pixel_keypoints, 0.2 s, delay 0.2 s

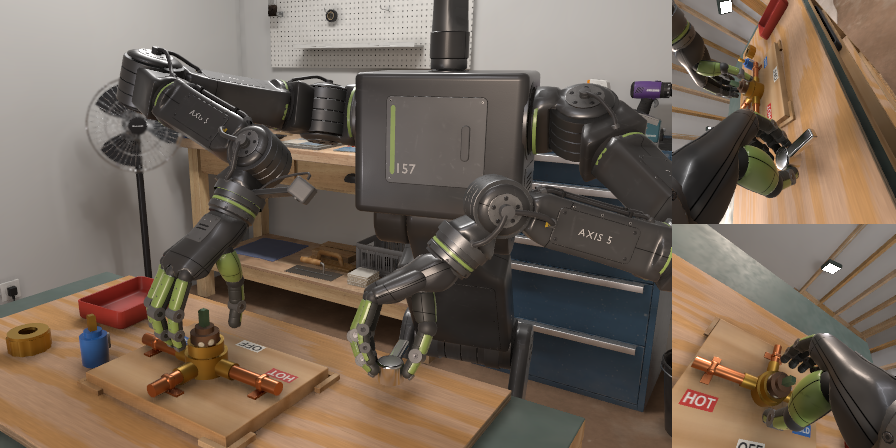R -157 126 760, 1 97 26, -70 19 -69, 67, tips 15 6 124, 21 88 125, 4 88 125, -13 88 122, -27 90 109. L 67 166 738, -10 99 -6, 95 7 -30, 25, tips 15 -28 124, 21 -69 125, 4 -68 126, -12 -63 122, -28 -65 109. Base. Camera 405, -1 -97 -26

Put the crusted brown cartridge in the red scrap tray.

R364515500395644496341672505t500505500i500495500m500495500r500496500l500496500 L564557500568712503543706497t502483495i499514496m501504499r500500500l500500500 B500500500
